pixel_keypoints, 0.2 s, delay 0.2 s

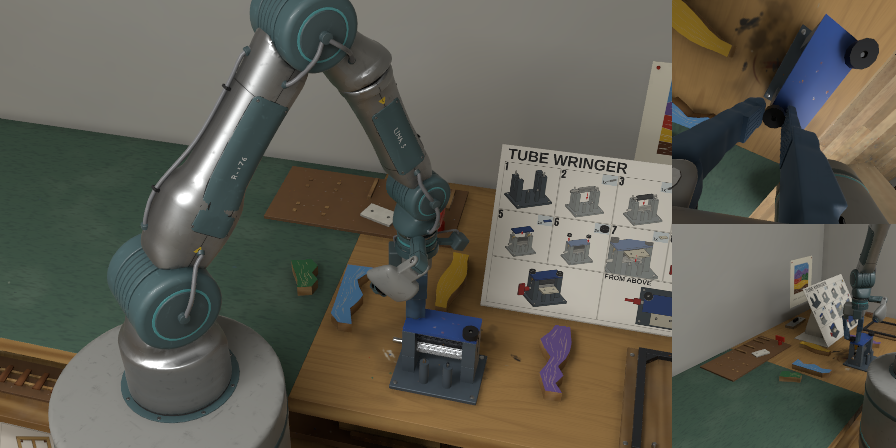R 134 143 1619, 3 79 62, -4 62 -79, 24. Base. Camera 1238, -3 -79 -62

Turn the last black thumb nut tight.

R578542500579614497574634502 B500500500
